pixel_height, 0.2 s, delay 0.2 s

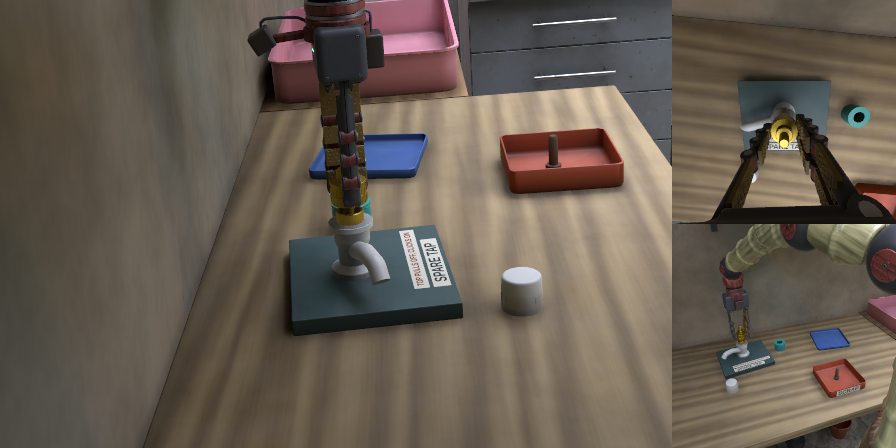R -26 429 1128, -1 100 -1, -9 1 100, 38. Camera 559, -4 39 92, 100 9 0

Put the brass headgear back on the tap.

R349192114500523500462
